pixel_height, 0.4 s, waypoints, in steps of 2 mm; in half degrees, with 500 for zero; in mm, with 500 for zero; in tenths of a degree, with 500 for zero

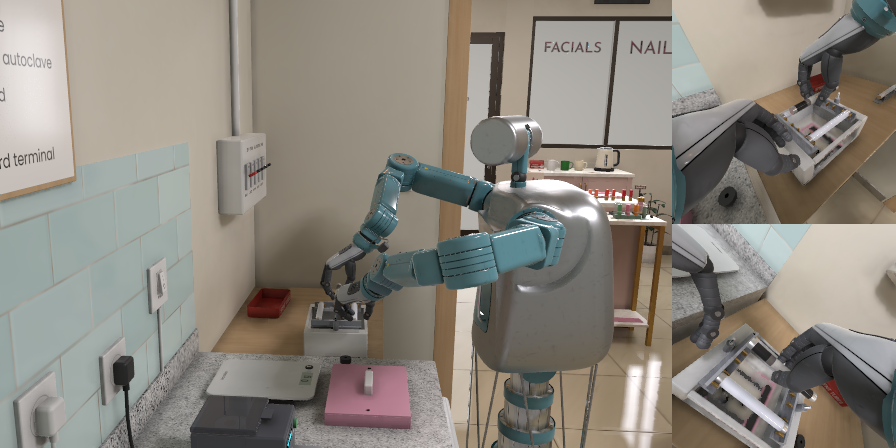R 15 503 1538, 0 100 0, -100 0 0, 9, tips 15 40 124, 21 64 125, 3 64 125. L 60 516 1423, 18 82 55, 95 0 -31, 23, tips 15 -28 124, 21 -65 125, 4 -66 126. Base. Camera 1508, 0 20 98, 100 -1 0

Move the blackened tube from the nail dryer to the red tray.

R311277508500506513491t502520491i499486495m501492497 L363335499462484510508t500504500i500495500m500496500 B500500500
